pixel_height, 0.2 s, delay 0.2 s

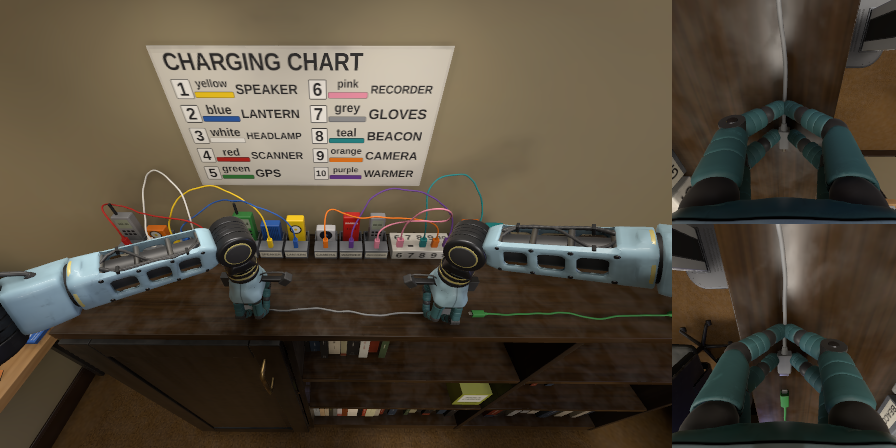R 224 557 308, 0 100 0, 2 0 100, 0, tips 19 -4 131, 19 6 132, -19 14 131, -19 -13 131. L -179 558 318, 0 100 1, -3 1 -100, 0, tips 19 5 129, 19 -5 130, -19 -11 131, -19 11 131. Base. Head 0 43. Camera 573, 0 68 73, 100 0 0

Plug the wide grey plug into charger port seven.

R435306031500501501501t500529480i500459465m500459470r500540470 L256302032500500499500t500475483i500536471m500539470r500460471 B500500500 E500500
